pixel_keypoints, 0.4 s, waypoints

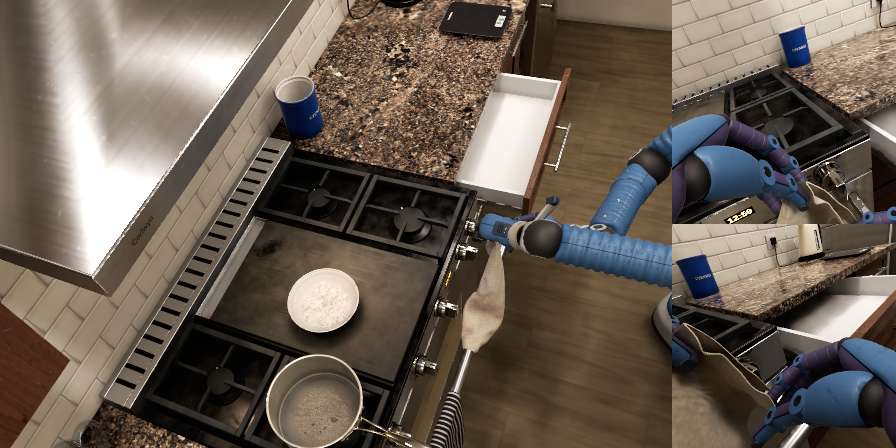R 466 48 1668, -72 42 55, -1 -80 60, 23, tips 15 23 144, 23 60 142, 6 61 142, -11 61 137. L 407 14 1585, 21 12 97, 92 31 -24, 0, tips 14 -36 144, 23 -49 142, 6 -48 142, -11 -43 138. Camera 2310, -17 -59 -79

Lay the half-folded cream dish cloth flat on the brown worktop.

R714496500674531502672517498t500512500i499494498m500497499r500494500 L661498500t503479497i497511495m500507497r500499500
